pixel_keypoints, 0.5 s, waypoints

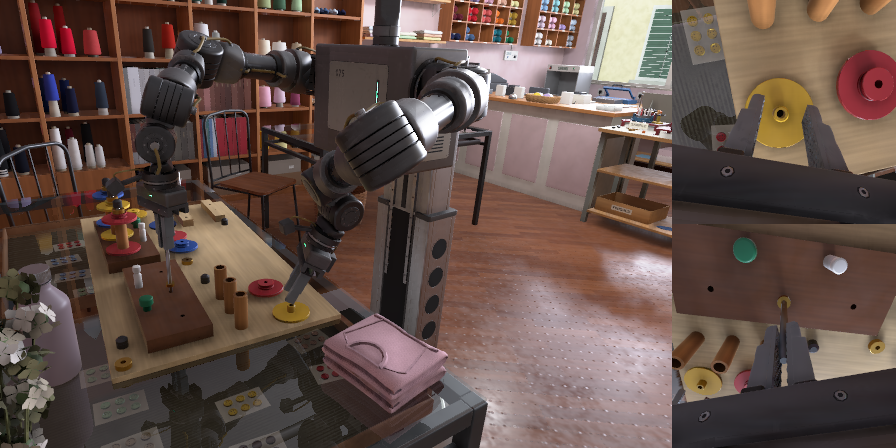R -349 37 952, -4 93 36, -77 -26 58, 7. L -94 142 968, -50 83 24, -15 -36 92, 37. Base. Camera 548, 4 -93 -36

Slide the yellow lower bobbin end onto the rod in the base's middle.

R326458508334542510329538506 L482529500 B500500500
